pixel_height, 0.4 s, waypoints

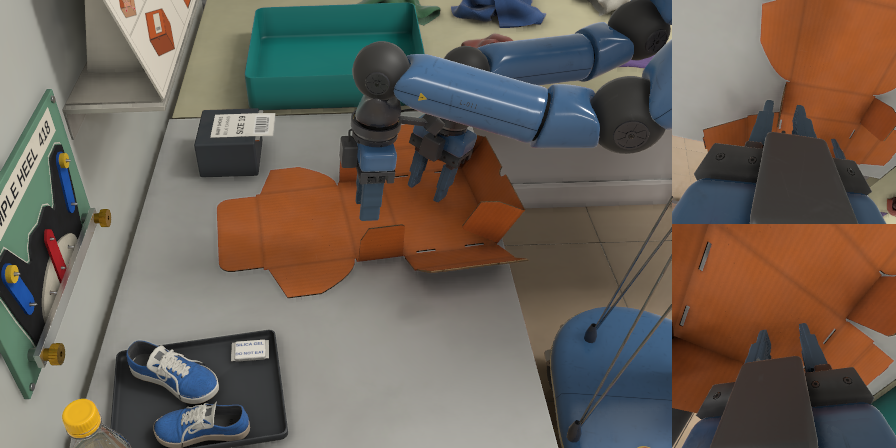R 134 790 1013, -21 98 -3, -78 -15 61, 43. L 25 705 862, -9 100 -2, -12 1 99, 30. Base. Camera 826, -2 65 76, 100 3 0

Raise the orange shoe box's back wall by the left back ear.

R427186035501500500500 L366204120500500500500 B500487513
